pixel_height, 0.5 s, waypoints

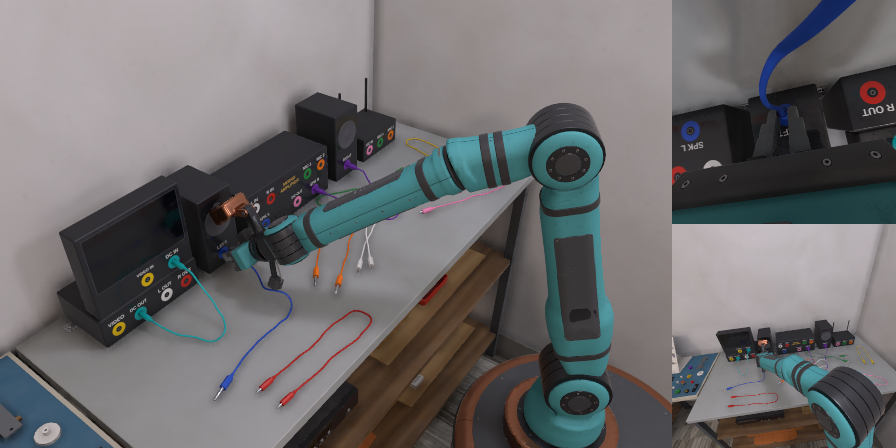R -257 912 1103, -66 56 50, -61 0 -80, 12. Camera 955, -1 60 80, 100 2 0

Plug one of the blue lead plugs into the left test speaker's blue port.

R231253044500500500517
